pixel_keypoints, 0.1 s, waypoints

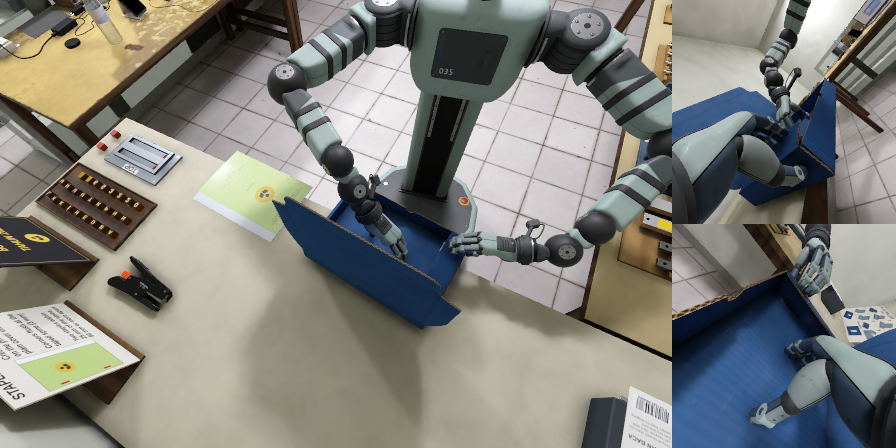R 133 52 869, 7 51 86, 77 52 -37, 81, tips 13 -8 103, 17 89 104, 3 90 105, -10 90 102. L 306 61 812, -56 31 77, 81 40 43, 49, tips 12 -13 105, 18 -74 106, 4 -74 105, -10 -70 102. Base. Camera 1606, -6 -48 -87

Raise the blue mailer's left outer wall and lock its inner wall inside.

R553499524534515520561545532t500502500i500501499m501484503r500500500 L666516499631544500615531516t501496500i500506500m500503500r500503500 B500500500
